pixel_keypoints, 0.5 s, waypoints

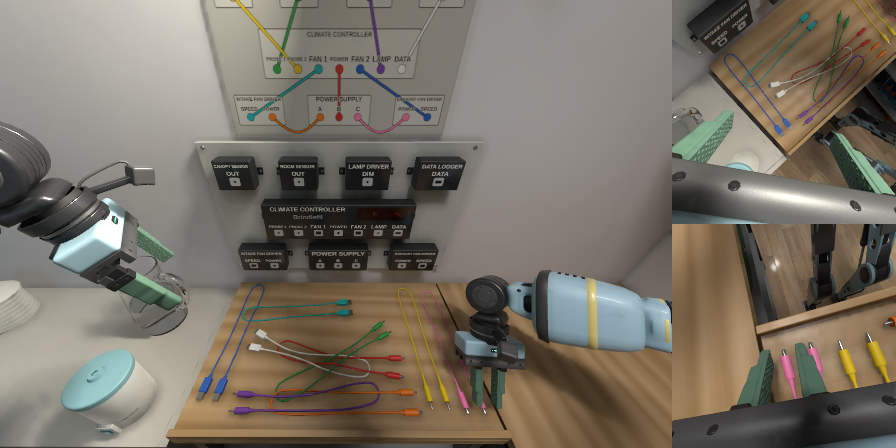R 302 349 449, -4 100 -3, -100 -4 5, 26. L -268 80 353, 29 66 69, 58 45 -68, 110. Base. Head 0 34. Camera 579, 0 -83 -55

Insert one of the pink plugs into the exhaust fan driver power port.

R641668587654763543631757548 L248498500 B499500500 E500500
